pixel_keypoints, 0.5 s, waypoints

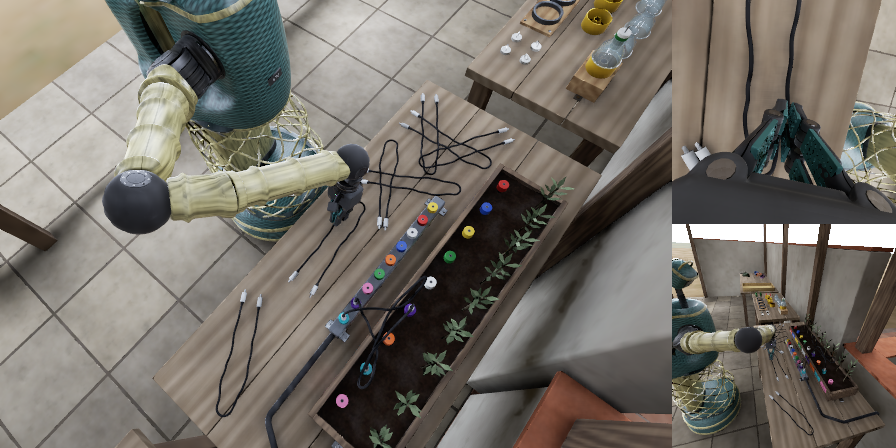R 10 -23 1182, -12 56 82, -70 -64 33, 5. Camera 1100, -5 -41 -91

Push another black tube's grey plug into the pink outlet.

R508447498508494495498479501
